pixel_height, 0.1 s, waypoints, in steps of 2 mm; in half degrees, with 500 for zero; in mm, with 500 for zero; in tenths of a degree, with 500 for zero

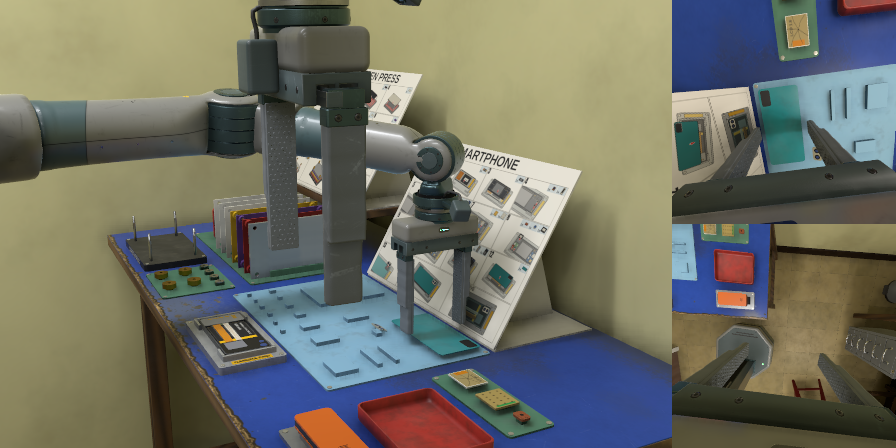R -22 167 547, 0 100 0, 35 0 -94, 128. L 145 452 1131, -1 100 -1, -90 -1 -43, 85. Base. Camera 1285, 0 25 97, 100 2 0

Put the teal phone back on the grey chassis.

R309256559500500500500 L433321415500501499500 B500500500
